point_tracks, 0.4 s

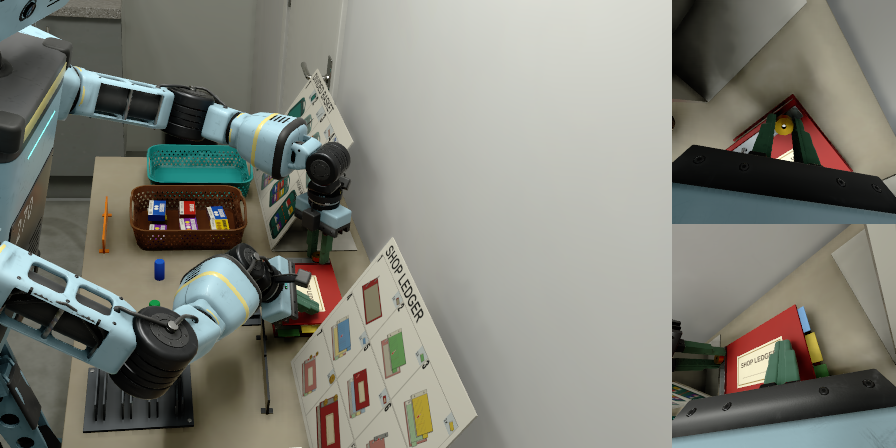R -46 156 1545, 58 38 72, 9 85 -52, 0. L -37 62 1706, -10 86 50, 74 40 -54, 23. Base. Camera 965, 11 -86 -50
0: (269.3, 285.6, 1.459)
1: (310.0, 301.6, 1.551)
2: (310.7, 311.3, 1.540)
10: (322.8, 202.3, 1.646)
11: (324.9, 257.7, 1.694)
12: (309.5, 248.8, 1.717)
base: (0.000, 0.000, 0.000)

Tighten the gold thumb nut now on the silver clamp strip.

0: (269.2, 285.7, 1.459)
1: (309.9, 301.7, 1.551)
2: (310.7, 311.4, 1.540)
10: (322.8, 202.3, 1.646)
11: (316.8, 255.8, 1.697)
12: (317.6, 250.7, 1.715)
